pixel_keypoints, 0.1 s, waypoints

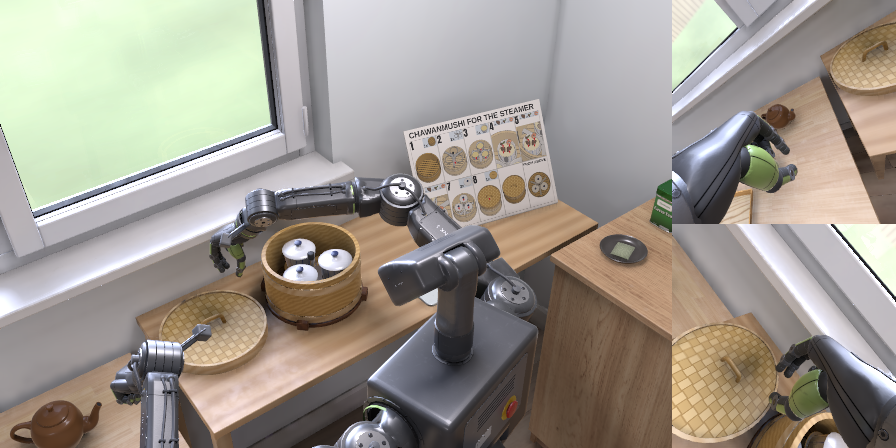R -242 103 1708, 5 81 58, -84 -28 47, 29, tips 15 25 124, 23 69 125, 6 69 125, -10 40 65, -21 40 59. L -342 332 1375, 5 80 60, 76 36 -55, 7, tips 15 -31 124, 15 -62 126, 7 -44 74, -10 -40 66, -21 -39 59. Base. Camera 1263, -5 -80 -60

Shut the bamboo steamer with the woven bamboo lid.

R371532496385602494372585501t500499500i500500500m500500500r500500501l500499500 L303699500322771499311759501t500500500i499500499m500500500r500500499l500500500 B500501500
